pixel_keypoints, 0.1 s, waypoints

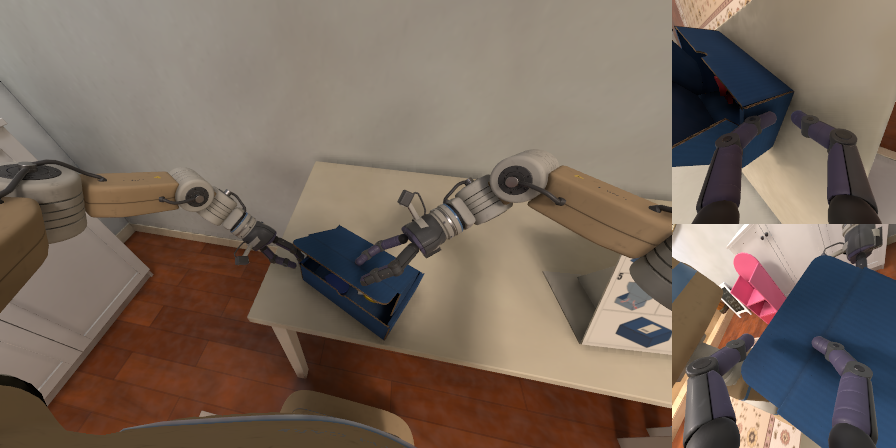R 53 81 454, -85 52 11, -1 -22 97, 68, tips 0 -43 146, 0 42 147. L -106 101 652, 68 60 42, -69 35 63, 17, tips 0 16 146, 0 -17 147. Base. Camera 1377, 0 -67 -74

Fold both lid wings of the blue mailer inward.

R594520487539588487531557489t500500500i500500499 L424532475459573473465569480t500499499i500501500 B500500500
